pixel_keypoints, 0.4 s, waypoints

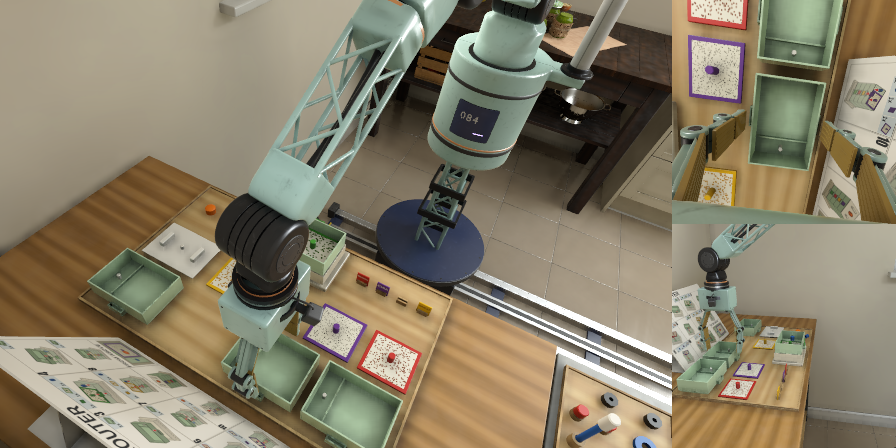R -119 242 742, -9 67 74, -47 62 -62, 123. Base. Camera 784, 9 -67 -73

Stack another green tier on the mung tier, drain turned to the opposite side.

R433652512456653510411749511
